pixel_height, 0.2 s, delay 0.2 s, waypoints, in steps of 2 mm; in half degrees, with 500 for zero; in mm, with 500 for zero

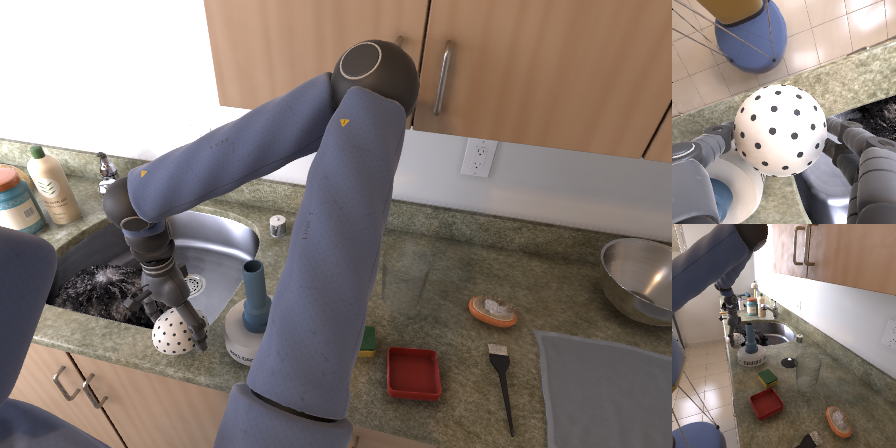R -327 756 589, 1 100 -1, -81 1 59, 108, tips 0 -72 176, 15 60 178, -15 59 178. Camera 1748, 1 62 79, 100 -2 0

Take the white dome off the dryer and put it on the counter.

R179330489500501501486t500521501i500483499m500483499
